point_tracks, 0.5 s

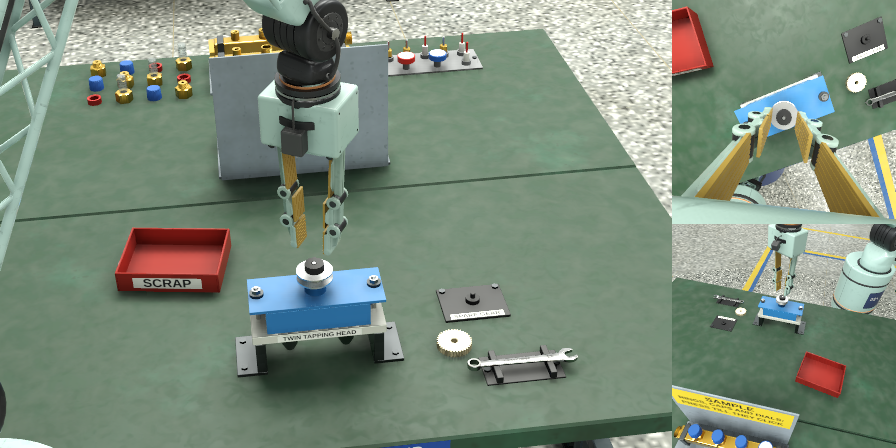R -32 13 1592, 2 81 58, 92 21 -33, 40. Base. Camera 1137, -3 -82 -57
0: (310.3, 163.5, 1.523)
1: (295.1, 227.3, 1.602)
2: (331.7, 235.8, 1.583)
base: (0.000, 0.000, 0.000)

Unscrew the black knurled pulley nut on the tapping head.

0: (314.4, 167.7, 1.517)
1: (300.1, 231.7, 1.597)
2: (335.2, 241.8, 1.573)
